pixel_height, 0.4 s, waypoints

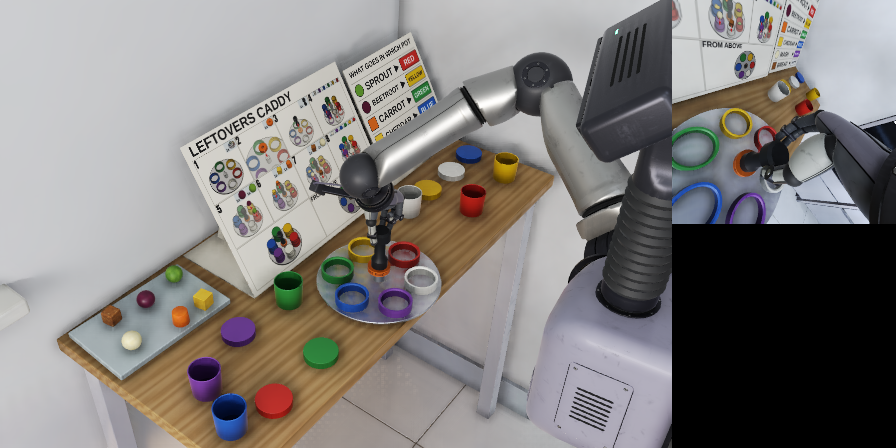R 75 833 1058, 0 100 -1, 51 1 86, 36, tips 10 11 104, 19 59 105, 5 60 104, -8 34 54. Base. Camera 950, 0 61 79, 100 0 0

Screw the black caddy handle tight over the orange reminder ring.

R380228116500579499477t506538488i499484495m499485495r500500497 B500500500
